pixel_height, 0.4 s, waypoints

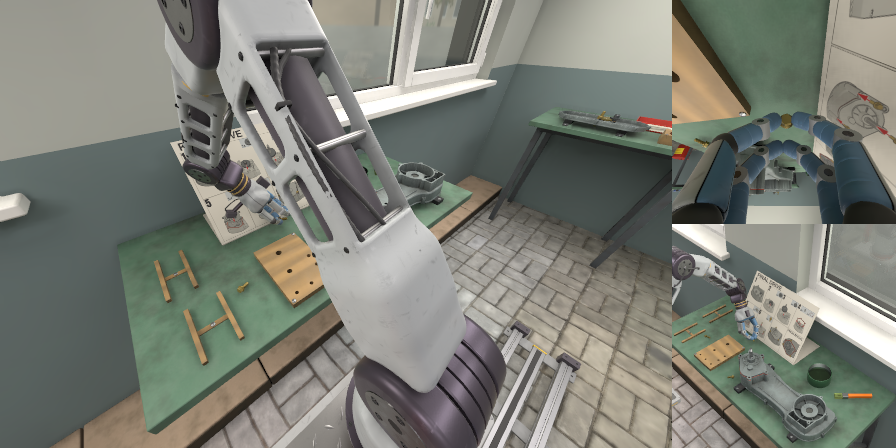R -167 434 558, 48 82 29, -52 0 85, 10, tips 18 -10 146, 18 16 146, -18 5 147, -18 -8 146. Base. Head -39 40. Camera 489, 0 64 77, 100 0 0

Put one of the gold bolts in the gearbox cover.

R292191130451478522490t500503499i500495499m500495498r500505498 B500500500
